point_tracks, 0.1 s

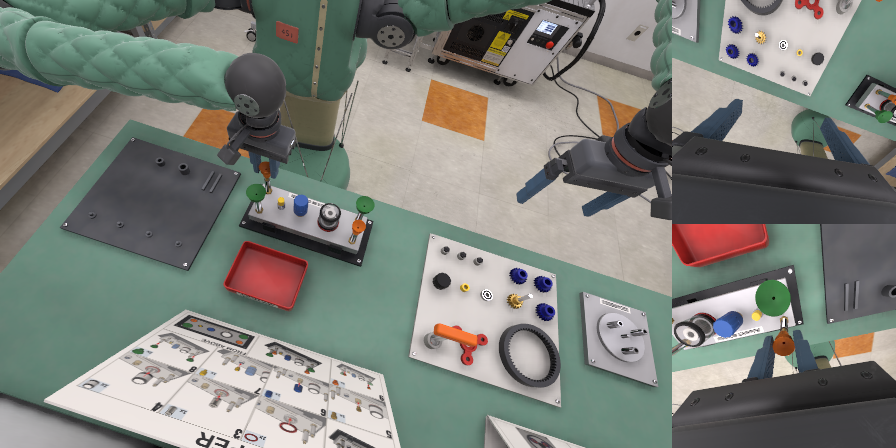R -146 -115 652, -13 43 89, -95 -32 2, 26. L 375 -37 530, -13 43 89, -98 -18 -6, 110. Base. Camera 678, 13 -43 -89
0: (260.3, 127.3, 0.545)
1: (275.5, 171.4, 0.651)
2: (254.6, 164.4, 0.652)
10: (624.7, 156.8, 0.423)
11: (520.3, 193.6, 0.526)
12: (592.5, 208.0, 0.534)
base: (0.000, 0.000, 0.000)

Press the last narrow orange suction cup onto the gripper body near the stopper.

0: (260.1, 126.9, 0.544)
1: (272.9, 170.4, 0.651)
2: (256.9, 165.0, 0.652)
10: (624.9, 157.0, 0.423)
11: (520.5, 193.8, 0.526)
12: (592.7, 208.1, 0.534)
